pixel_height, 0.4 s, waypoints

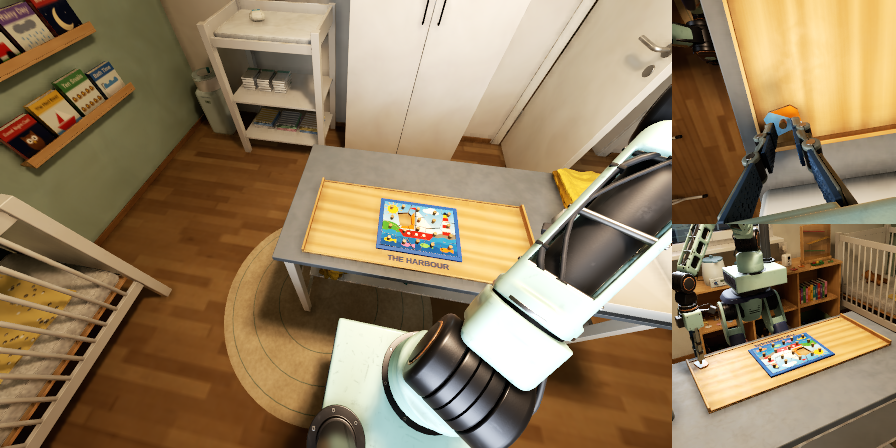R 595 665 289, 0 100 0, 10 0 99, 24. Base. Camera 726, 0 83 56, 100 0 0

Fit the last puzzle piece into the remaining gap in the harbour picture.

R531270037500500500500 B500500500
